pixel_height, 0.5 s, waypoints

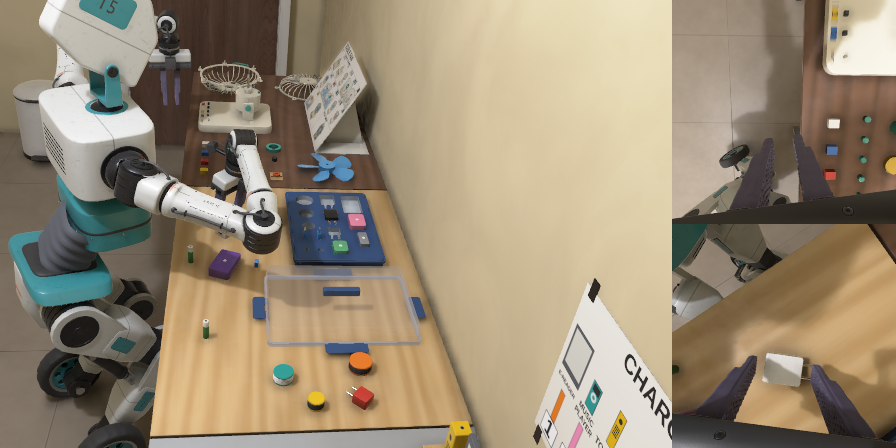R -201 1039 1584, -17 98 13, 58 0 81, 72. L -449 930 2081, 0 100 1, 96 0 28, 26. Base. Camera 1091, 5 55 84, 100 -10 0

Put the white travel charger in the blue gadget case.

R226222032500500500500 B500500500
